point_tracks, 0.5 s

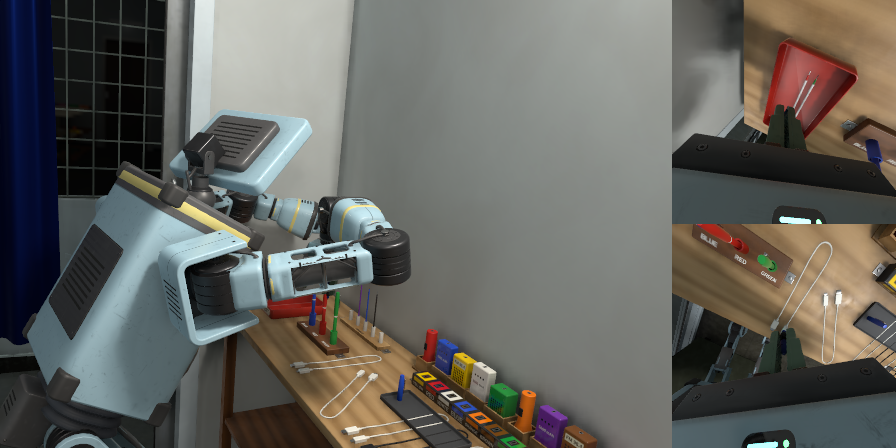R -19 168 1504, -9 97 21, 93 16 -33, 9. L -104 190 1898, -50 83 26, 45 50 -74, 3. Base. Camera 678, 9 -97 -21
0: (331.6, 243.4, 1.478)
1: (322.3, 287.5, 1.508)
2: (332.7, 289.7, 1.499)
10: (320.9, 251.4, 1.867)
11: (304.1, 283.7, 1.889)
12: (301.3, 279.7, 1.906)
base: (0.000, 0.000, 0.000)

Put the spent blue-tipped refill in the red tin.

0: (331.7, 243.4, 1.478)
1: (324.0, 287.9, 1.507)
2: (331.2, 289.4, 1.501)
10: (322.3, 270.2, 1.884)
11: (302.4, 300.5, 1.902)
12: (300.0, 296.7, 1.917)
